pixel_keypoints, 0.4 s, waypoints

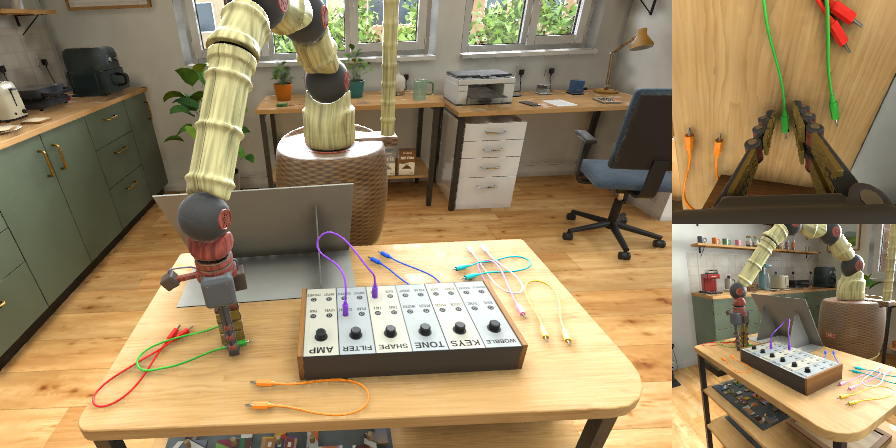R -205 231 756, 4 88 48, -28 -45 85, 26. Base. Camera 576, -4 -88 -48

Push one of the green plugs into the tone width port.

R386602502397679514397665492 B500500500
